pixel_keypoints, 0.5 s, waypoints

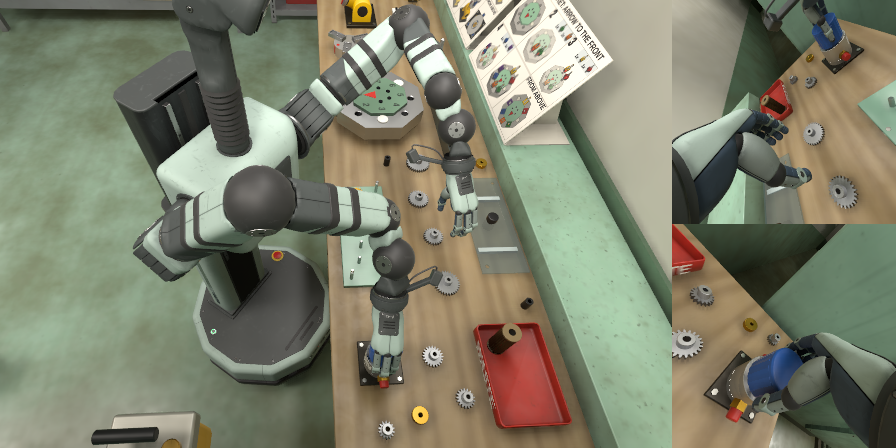R 97 237 746, -3 56 83, -6 83 -56, 68, tips 13 -2 104, 18 79 105, 3 78 105, -11 75 103. L 244 -9 855, -5 56 83, -32 -80 52, 56, tips 12 -5 104, 17 -73 105, 3 -74 105, -10 -74 102. Base. Camera 845, 4 -56 -83

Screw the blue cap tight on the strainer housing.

R560652503531661491569709514t499499500i500502500m500503500r500507500 L628440500602470502620515498t500500500i500500500m500500500r500500500 B500500500
